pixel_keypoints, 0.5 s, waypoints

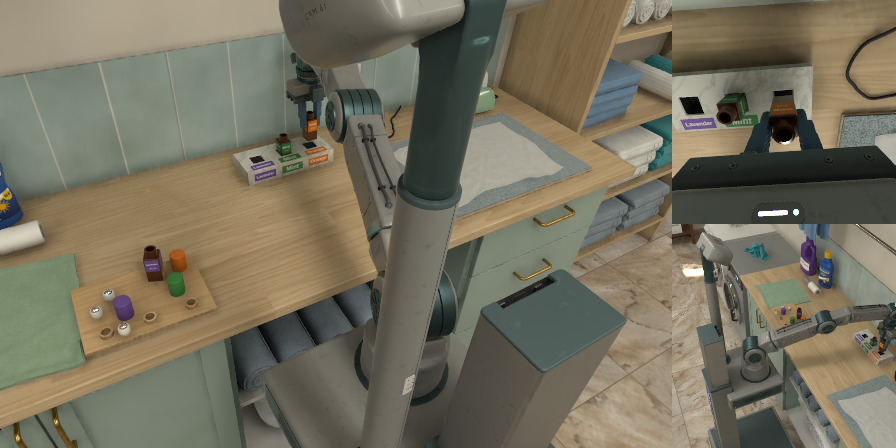R -69 -270 1356, -3 77 63, 85 -31 42, 29. Base. Camera 778, 4 -76 -64

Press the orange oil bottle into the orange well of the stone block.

R473288504470352508476350499 B500500500
